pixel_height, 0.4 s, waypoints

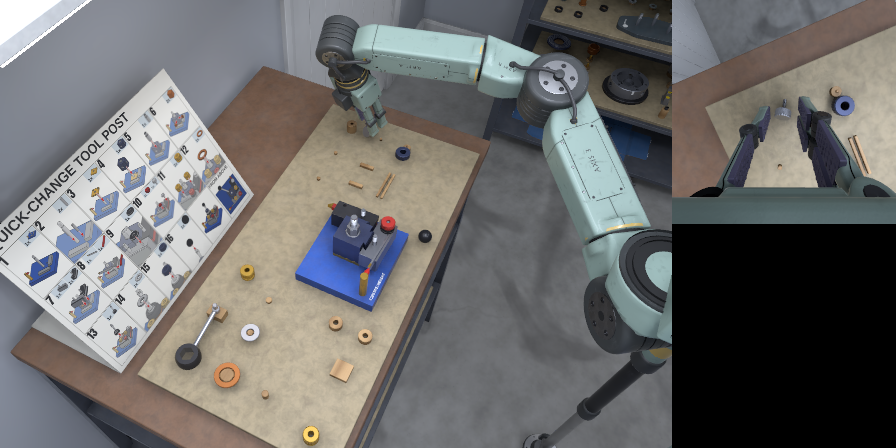R 80 839 900, 28 93 24, 66 0 -76, 35. Base. Camera 906, 1 80 60, 100 -1 0

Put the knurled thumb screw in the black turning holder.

R369118062502518499500 B500500500
